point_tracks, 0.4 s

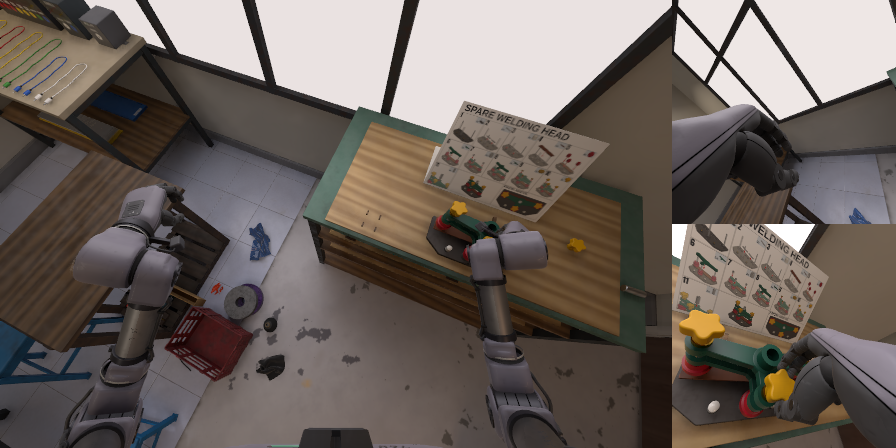R 442 52 702, 0 36 93, 79 -58 22, 36, tips 5 21 124, 23 74 126, 5 69 125, -12 42 56, -28 39 51. L -379 -40 597, -7 3 100, 18 98 -2, 27, tips 15 -26 125, 22 -68 126, 5 -67 125, -11 -40 66, -27 -38 59. Base. Head 0 69. Camera 854, 0 -36 -93
0: (521.5, 226.8, 0.590)
1: (485.3, 247.5, 0.696)
2: (498.1, 235.8, 0.708)
3: (0.005, 0.021, 0.124)
4: (0.023, 0.074, 0.126)
5: (0.005, 0.069, 0.125)
6: (-0.012, 0.042, 0.056)
7: (-0.028, 0.039, 0.051)
10: (141.4, 200.6, 0.477)
11: (178.5, 216.1, 0.596)
12: (175.1, 196.9, 0.597)
13: (0.015, -0.026, 0.125)
14: (0.022, -0.068, 0.126)
15: (0.005, -0.067, 0.125)
16: (-0.011, -0.040, 0.066)
17: (-0.027, -0.038, 0.059)
base: (0.000, 0.000, 0.000)
head: (0.002, 1.198)

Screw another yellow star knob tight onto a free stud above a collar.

0: (527.1, 224.3, 0.573)
1: (487.8, 248.0, 0.677)
2: (503.7, 232.1, 0.693)
3: (0.011, 0.013, 0.124)
4: (0.024, 0.083, 0.125)
5: (0.005, 0.080, 0.125)
6: (-0.012, 0.040, 0.061)
7: (-0.028, 0.038, 0.055)
10: (141.5, 200.7, 0.477)
11: (178.6, 216.3, 0.596)
12: (175.2, 196.9, 0.597)
